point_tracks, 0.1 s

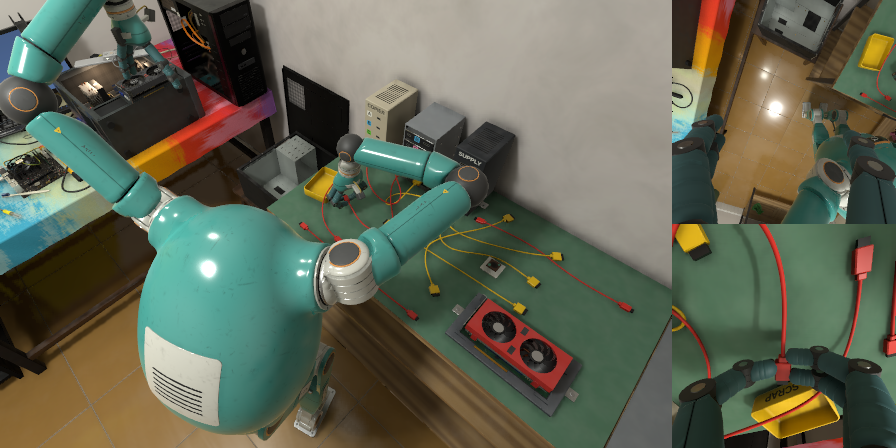R 33 -69 1172, -2 52 85, -87 41 -27, 9, tips 0 -15 129, 12 10 129, -12 12 131. L -452 -361 944, 4 61 79, 91 29 -28, 126, tips 0 75 145, 12 -74 147, -12 -74 147. Base. Camera 1722, -4 -62 -79
0: (347.6, 175.5, 1.070)
1: (349.8, 198.4, 1.176)
2: (341.6, 202.2, 1.168)
3: (0.000, -0.015, 0.129)
4: (0.012, 0.010, 0.129)
5: (-0.012, 0.012, 0.131)
10: (128.0, 26.2, 0.850)
11: (174.6, 81.6, 0.924)
12: (128.2, 70.5, 0.965)
13: (0.000, 0.075, 0.145)
14: (0.012, -0.074, 0.147)
15: (-0.012, -0.074, 0.147)
base: (0.000, 0.000, 0.000)

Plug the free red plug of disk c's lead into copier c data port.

0: (350.2, 160.6, 1.069)
1: (352.3, 185.3, 1.174)
2: (346.0, 186.7, 1.171)
3: (0.000, -0.007, 0.125)
4: (0.012, 0.005, 0.127)
5: (-0.012, 0.005, 0.127)
10: (128.2, 26.2, 0.850)
11: (174.7, 81.7, 0.924)
12: (128.3, 70.5, 0.965)
